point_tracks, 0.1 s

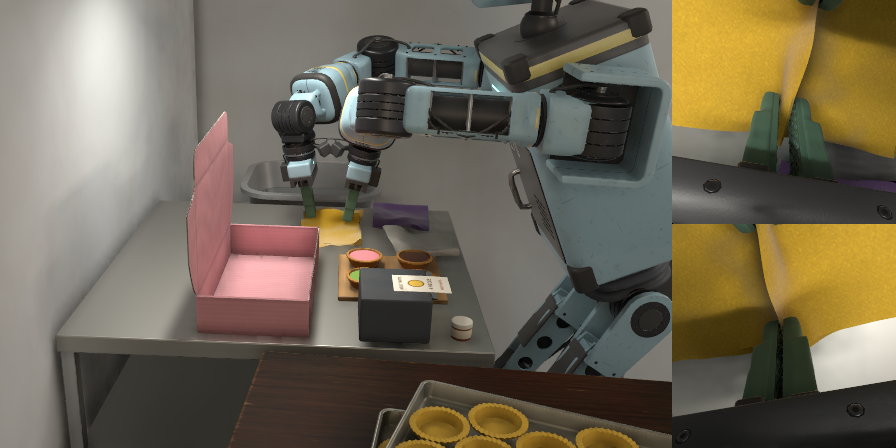R -54 -27 1638, 16 93 33, -8 35 -93, 2. L 27 -21 1629, -22 91 35, 8 -34 94, 10. Base. Camera 580, 3 -94 -35
0: (300.1, 156.9, 1.598)
1: (310.3, 208.6, 1.648)
2: (309.2, 212.0, 1.627)
10: (360.6, 160.5, 1.587)
11: (347.9, 210.8, 1.643)
12: (347.0, 215.4, 1.615)
base: (0.000, 0.000, 0.000)

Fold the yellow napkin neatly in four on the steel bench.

0: (300.0, 156.4, 1.598)
1: (310.3, 208.3, 1.647)
2: (309.3, 211.4, 1.628)
10: (360.6, 159.9, 1.587)
11: (347.8, 210.6, 1.640)
12: (347.1, 214.5, 1.617)
